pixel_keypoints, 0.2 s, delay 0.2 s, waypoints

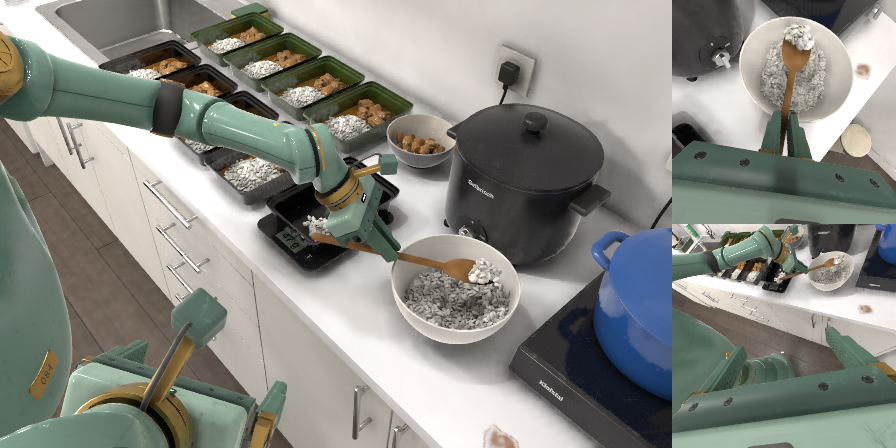R -106 123 489, 9 -4 100, 96 26 -8, 110. L 86 41 951, 59 68 44, -27 68 -68, 10. Camera 814, 1 -72 -70

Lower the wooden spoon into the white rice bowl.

R309809500294692500445759500 L485441530536519520539507512
